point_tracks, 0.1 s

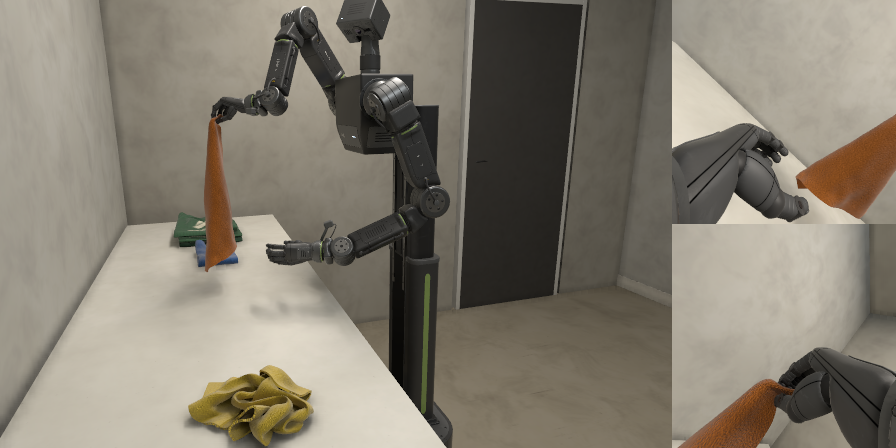R -373 -324 1463, -66 64 39, -68 -73 5, 1, tips 11 37 102, 17 50 105, 6 52 106, -11 45 102, -23 46 92. L -173 63 1392, -71 -12 70, 71 -19 68, 52, tips 12 -7 105, 18 -72 106, 3 -72 105, -10 -73 102, -23 -75 92. Base. Camera 1372, -2 -97 -24
0: (238.5, 91.1, 1.416)
1: (218.6, 122.2, 1.463)
2: (214.1, 117.3, 1.463)
3: (0.011, 0.037, 0.102)
4: (0.017, 0.050, 0.105)
5: (0.006, 0.052, 0.106)
6: (-0.011, 0.045, 0.102)
7: (-0.023, 0.046, 0.092)
10: (303.6, 250.6, 1.308)
11: (286.6, 241.5, 1.417)
12: (267.4, 246.7, 1.367)
13: (0.012, -0.007, 0.105)
14: (0.018, -0.072, 0.106)
15: (0.003, -0.072, 0.105)
16: (-0.010, -0.073, 0.102)
17: (-0.023, -0.075, 0.092)
base: (0.000, 0.000, 0.000)

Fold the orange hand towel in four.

0: (238.6, 90.7, 1.417)
1: (218.6, 121.9, 1.463)
2: (214.3, 117.4, 1.464)
3: (0.019, 0.069, 0.081)
4: (0.017, 0.029, 0.095)
5: (0.004, 0.037, 0.099)
6: (-0.011, 0.044, 0.102)
10: (303.6, 250.6, 1.308)
11: (286.7, 241.5, 1.417)
12: (267.4, 246.7, 1.367)
14: (0.018, -0.071, 0.106)
